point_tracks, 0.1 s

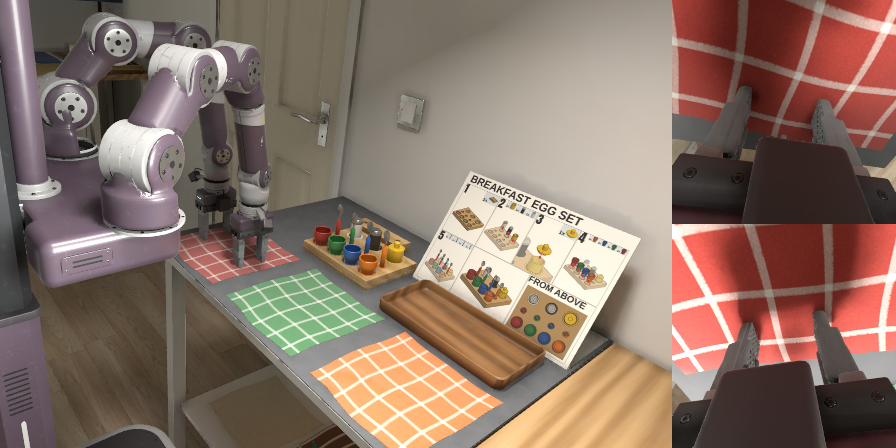R -213 86 1345, -12 90 41, 76 -19 63, 53. L -322 21 1458, -11 90 42, -75 20 -63, 60. Base. Camera 1474, 11 -90 -42
0: (251.3, 213.5, 1.296)
1: (235.7, 261.3, 1.322)
2: (261.2, 254.5, 1.369)
10: (215.5, 189.0, 1.408)
11: (201.0, 233.9, 1.432)
12: (227.5, 227.7, 1.483)
base: (0.000, 0.000, 0.000)

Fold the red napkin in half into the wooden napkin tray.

0: (250.8, 214.7, 1.296)
1: (235.3, 262.5, 1.323)
2: (260.7, 255.7, 1.368)
10: (215.6, 190.0, 1.409)
11: (202.2, 234.5, 1.436)
12: (226.4, 229.0, 1.482)
